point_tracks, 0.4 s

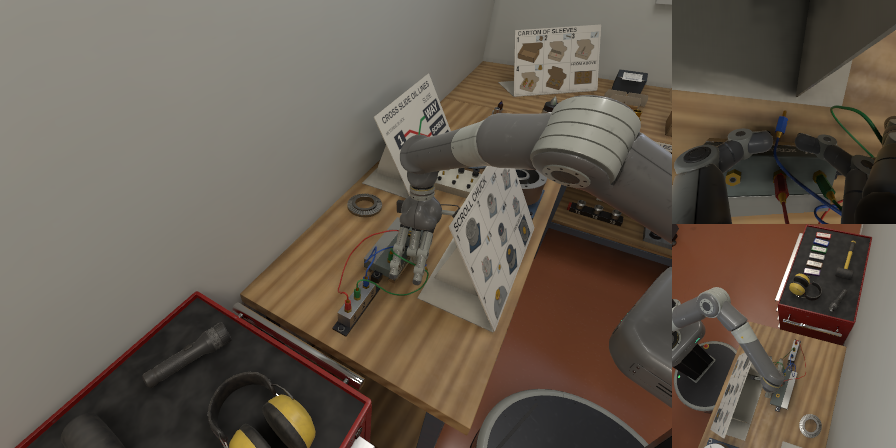R 229 81 1008, 10 86 50, -48 48 -74, 26, tips 0 -26 158, 30 125 157, 0 24 160, -30 124 157. Camera 783, -4 -75 -66
0: (420.6, 214.3, 0.949)
1: (422.6, 248.7, 1.025)
2: (417.2, 257.9, 0.991)
3: (0.000, -0.026, 0.158)
4: (0.030, 0.125, 0.157)
5: (0.000, 0.024, 0.160)
6: (-0.030, 0.124, 0.157)

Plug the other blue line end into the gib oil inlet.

0: (421.9, 216.3, 0.952)
1: (422.4, 250.3, 1.029)
2: (417.6, 259.5, 0.995)
4: (0.030, 0.124, 0.157)
5: (0.000, 0.024, 0.161)
6: (-0.030, 0.125, 0.156)
